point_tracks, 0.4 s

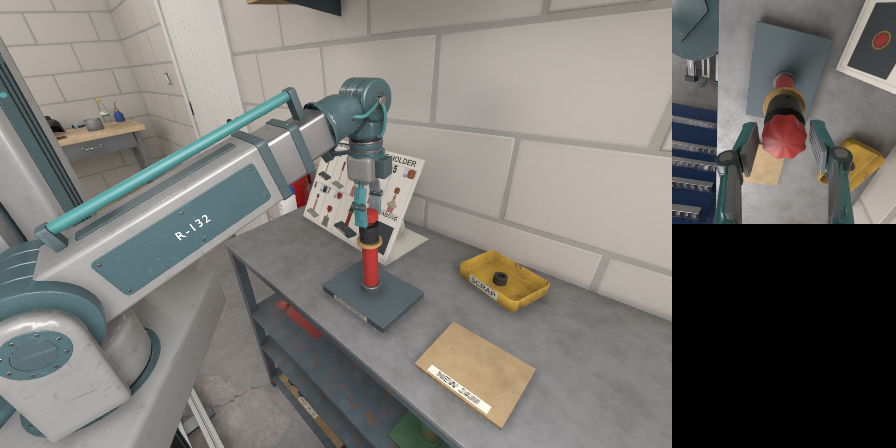R 69 -21 644, 8 86 50, 55 -46 70, 50. Base. Camera 1336, -9 -86 -50
0: (365.5, 158.1, 0.584)
1: (359.3, 220.6, 0.620)
2: (375.0, 206.2, 0.669)
base: (0.000, 0.000, 0.000)

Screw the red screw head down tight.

0: (365.7, 158.3, 0.584)
1: (374.8, 220.5, 0.615)
2: (360.7, 206.5, 0.673)
